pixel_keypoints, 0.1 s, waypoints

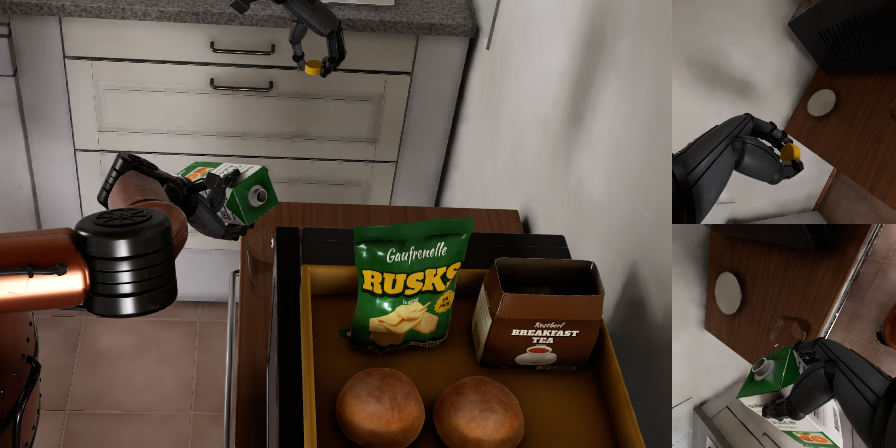R -134 -38 1446, 55 -46 70, 14 88 46, 58, tips 3 5 103, 18 74 105, 4 77 106, -10 80 102. L -34 -235 1479, -8 73 67, -96 -23 13, 21, tips 13 -23 104, 17 -57 105, 4 -56 105, -11 -52 102. Camera 2019, 9 -73 -68

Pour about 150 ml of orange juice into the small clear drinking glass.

R354517500405429501411487498t511538492i499475497m500481497r499494500 L482158500469262500486267501t501487497i500508498m500505498r500500500
